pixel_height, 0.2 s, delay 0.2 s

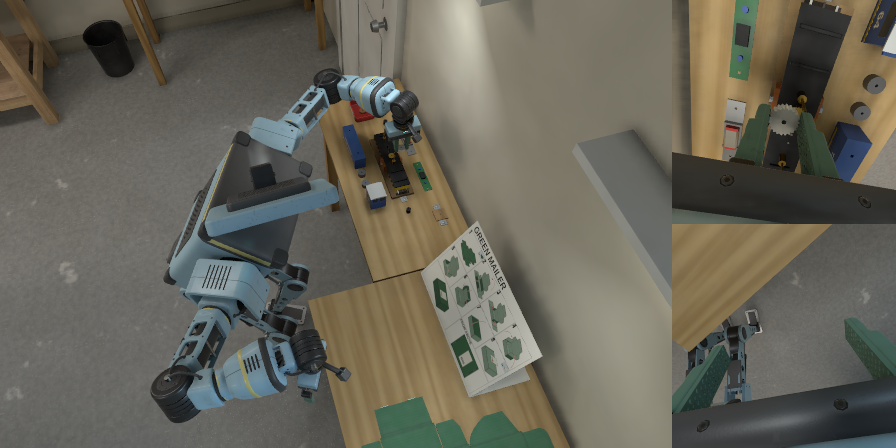R -112 1375 381, 0 100 0, -20 0 -98, 110. L 163 1504 1213, 1 100 0, -96 1 -26, 27. Base. Camera 1645, -4 86 51, 100 4 0

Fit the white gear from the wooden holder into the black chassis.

R314375270500500500500 L387137117500500500473 B500500500
